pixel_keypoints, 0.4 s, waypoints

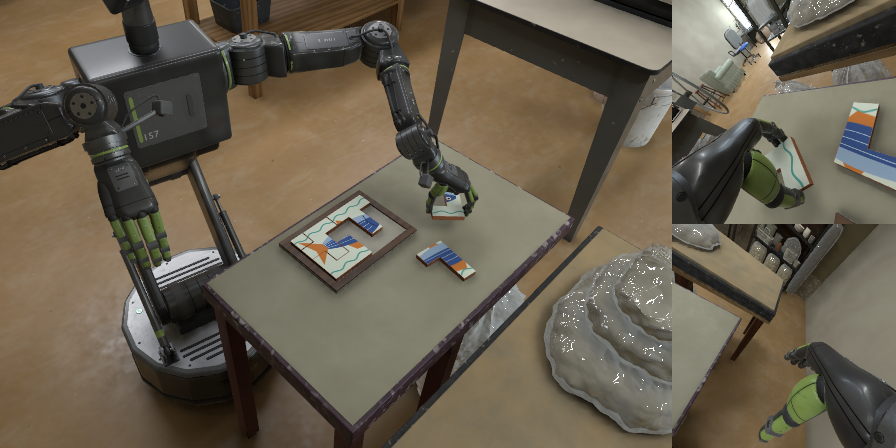R -310 16 939, -3 70 72, 53 62 -58, 96, tips 15 -12 123, 21 106 124, 4 106 125, -13 107 122, -28 104 102. L 273 -36 1366, -1 69 73, -100 -1 0, 72, tips 14 -1 124, 24 -88 125, 6 -89 125, -10 -42 56, -22 -42 51. Base. Camera 1006, 3 -70 -71

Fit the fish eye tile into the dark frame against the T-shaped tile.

R299432500 L579431487560494481587477499t502468497i499516500m499516497r500500500l500500500 B500500500
